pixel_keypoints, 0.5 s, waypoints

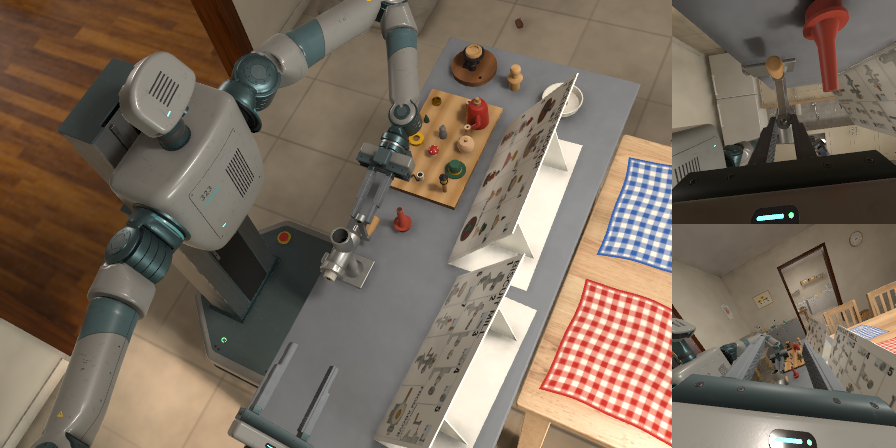R -42 231 1141, 45 -82 34, 83 53 17, 70. L 61 -19 1580, -41 90 -15, 87 33 -36, 25. Base. Camera 2275, -19 -46 -86

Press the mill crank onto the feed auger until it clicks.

R440802500 L541430494524501497516496491 B500500500
